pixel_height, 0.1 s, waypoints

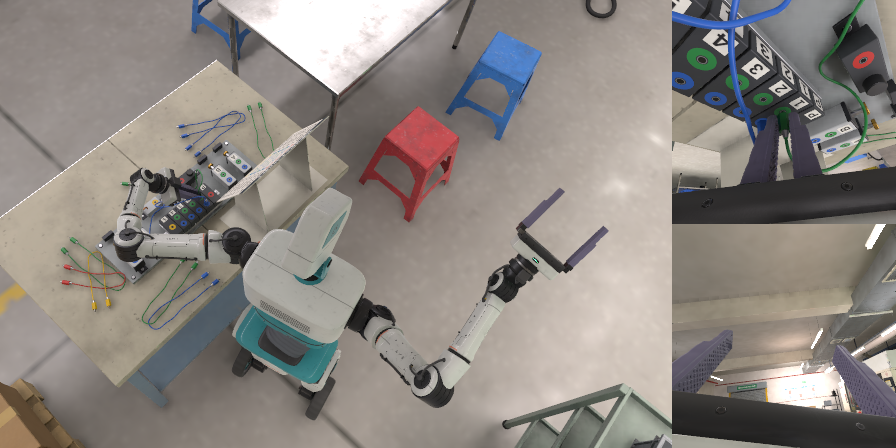R 702 1134 607, 57 -63 53, 78 24 -57, 128. L -326 1906 1015, 58 78 22, -32 -3 95, 14. Base. Camera 1995, 9 90 43, 99 -10 0

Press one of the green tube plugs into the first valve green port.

R579211861500500500500 L196197068498499504486 B500500500
